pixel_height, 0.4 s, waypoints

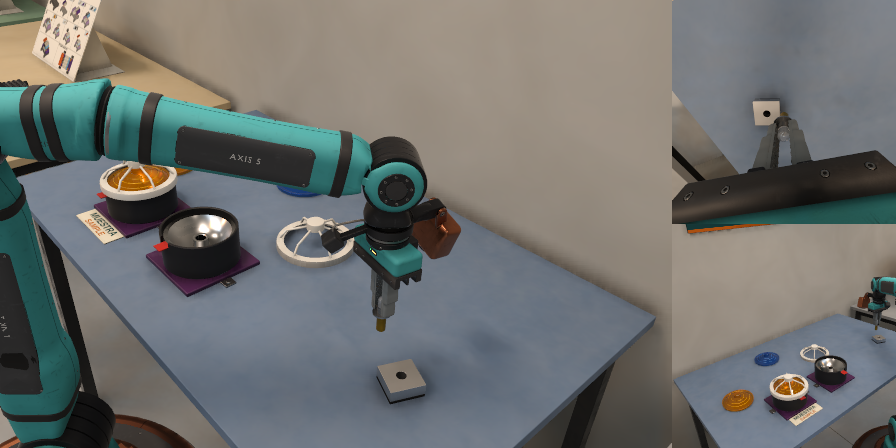R 85 613 742, 1 100 -1, -50 1 86, 15. Base. Camera 757, 1 53 85, 100 -2 0

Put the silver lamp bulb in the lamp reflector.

R306244178500500500494 B500500500
